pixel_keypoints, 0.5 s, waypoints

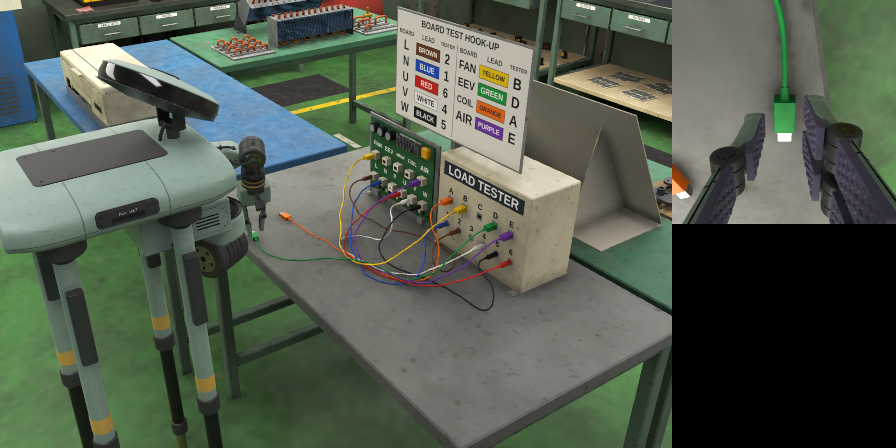R -230 4 2054, -5 77 64, -94 17 -28, 26. Base. Camera 1900, -2 -87 -49

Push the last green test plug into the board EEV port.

R418464507422512505415515508 B500500500
